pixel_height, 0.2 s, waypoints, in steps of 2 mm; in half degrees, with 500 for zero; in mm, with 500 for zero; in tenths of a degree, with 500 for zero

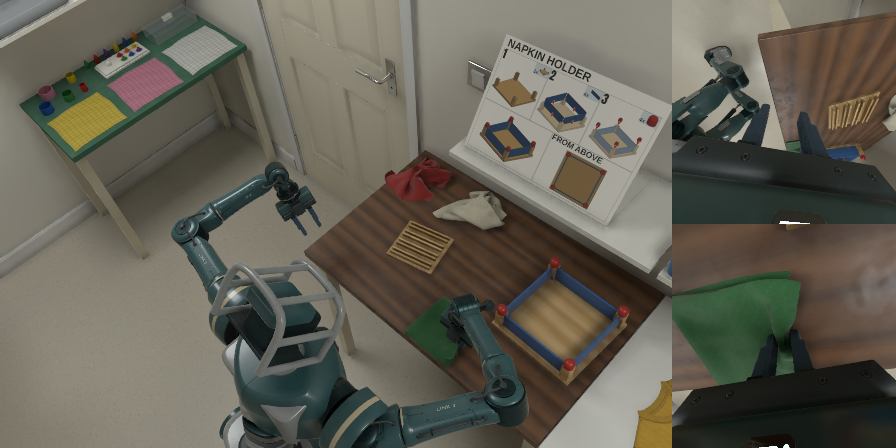R 119 1595 801, -5 100 6, 67 8 -74, 19. L -288 1467 1150, 33 91 -26, 89 -20 41, 40. Base. Camera 2369, -11 78 61, 99 14 0

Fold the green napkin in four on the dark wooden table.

R457339386500499500491 L310226451500501500500 B500500500
